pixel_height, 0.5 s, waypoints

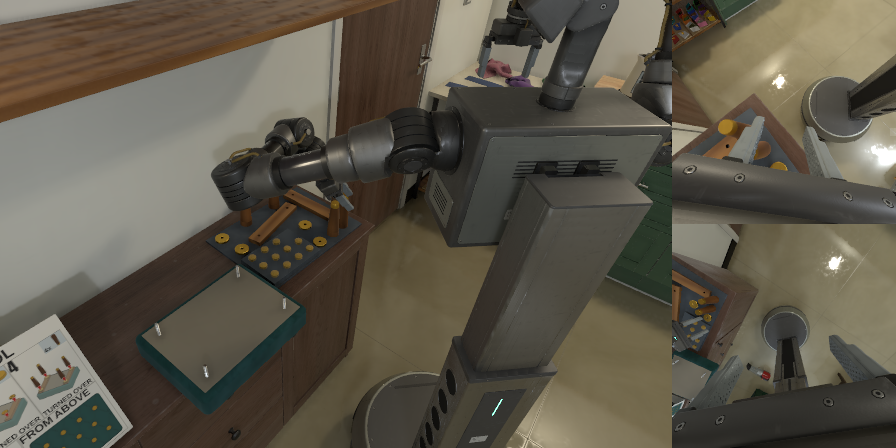R 449 389 1104, 0 100 0, 99 0 14, 110. L 86 781 1060, 57 81 14, 3 15 -99, 50. Base. Camera 970, 4 64 77, 100 -6 0

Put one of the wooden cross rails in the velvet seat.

R503071581500500500500 L317166206503546544500 B500500500
